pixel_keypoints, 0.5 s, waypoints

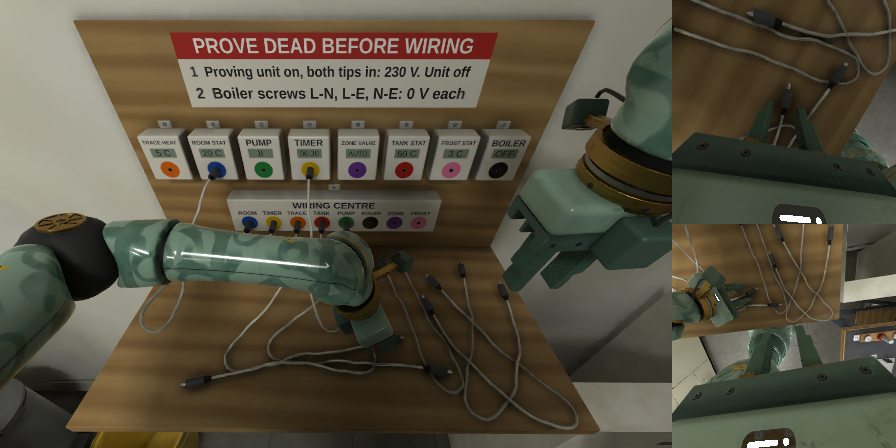R 205 53 294, -2 68 73, 100 -5 7, 32. L 80 190 492, 38 66 65, 26 60 -76, 32. Base. Head 0 39. Camera 592, 0 -78 -63

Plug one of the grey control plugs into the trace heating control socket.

R784440501 L528624530554690530543654521 B500500500 E501500
